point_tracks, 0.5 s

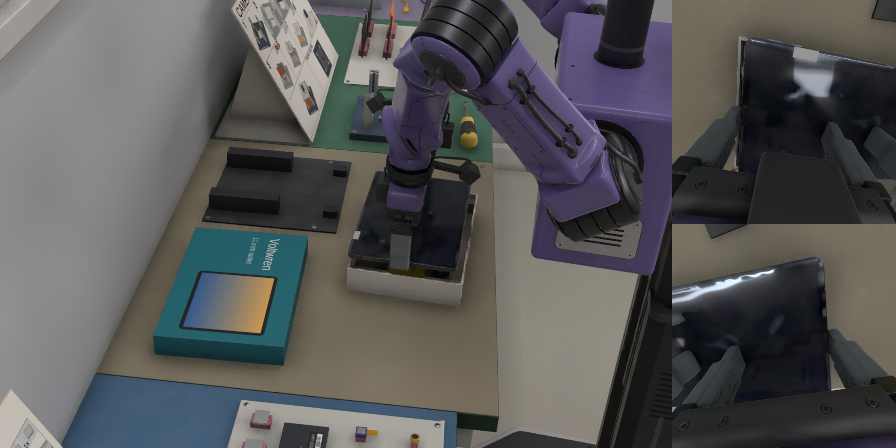R 140 -64 1635, -5 89 45, 20 -44 88, 94. L 106 24 1500, -1 76 65, 20 -63 75, 94. Base. Camera 919, 3 -83 -55
0: (425.3, 117.5, 1.581)
1: (414.2, 198.7, 1.585)
2: (422.7, 171.4, 1.685)
10: (408.3, 176.4, 1.423)
11: (409.4, 215.2, 1.543)
12: (398.1, 262.8, 1.458)
base: (0.000, 0.000, 0.000)

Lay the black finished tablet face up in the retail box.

0: (430.3, 120.1, 1.575)
1: (418.9, 201.5, 1.576)
2: (427.0, 175.5, 1.677)
10: (413.7, 177.1, 1.422)
11: (414.8, 213.9, 1.543)
12: (403.6, 262.9, 1.460)
